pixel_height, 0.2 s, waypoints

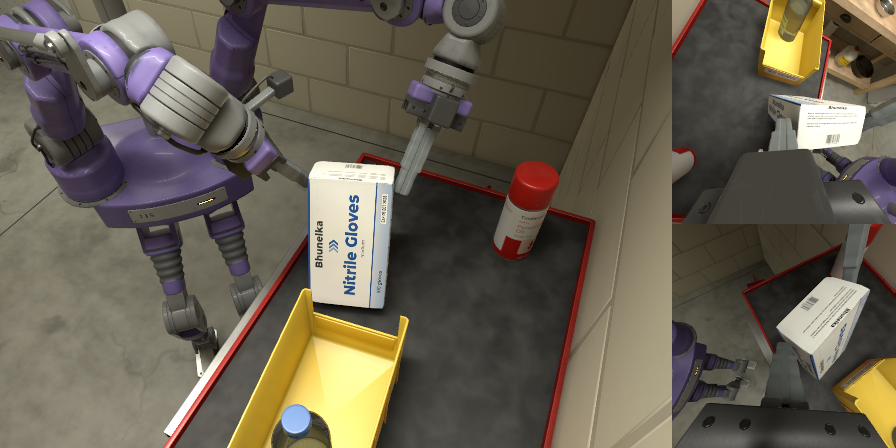R -64 505 532, 44 82 35, 51 9 -85, 0. L 80 503 510, -36 83 -43, -93 -35 10, 0. Camera 699, -2 75 66, 100 3 0

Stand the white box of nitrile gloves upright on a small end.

R303176195498500499500 L399183198500501502500
